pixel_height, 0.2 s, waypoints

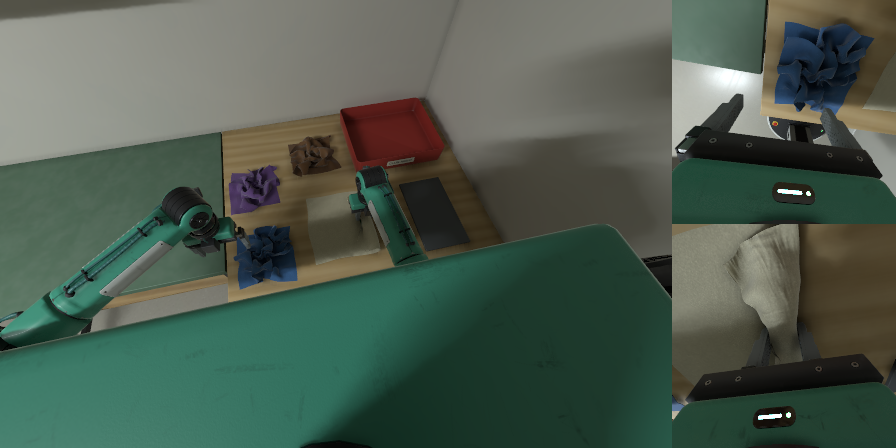R 101 817 457, -1 100 0, 98 1 21, 36. L -302 672 275, -1 100 0, 98 1 21, 110. Base. Head -12 62. Camera 832, 0 89 46, 100 0 0

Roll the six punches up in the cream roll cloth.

R363215013500500499493 L224247160 B500500500
